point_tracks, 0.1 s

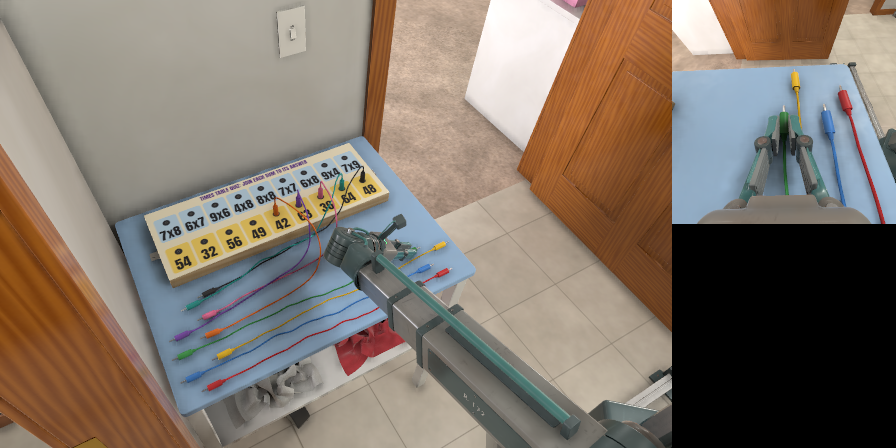R 176 65 1253, 71 6 71, 48 69 -54, 11. Base. Camera 1030, 2 -63 -78
0: (374.7, 248.0, 1.168)
1: (402.7, 244.9, 1.261)
2: (409.8, 254.0, 1.244)
base: (0.000, 0.000, 0.000)

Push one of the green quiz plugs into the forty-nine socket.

0: (375.0, 246.6, 1.164)
1: (404.2, 245.4, 1.255)
2: (408.7, 251.2, 1.244)
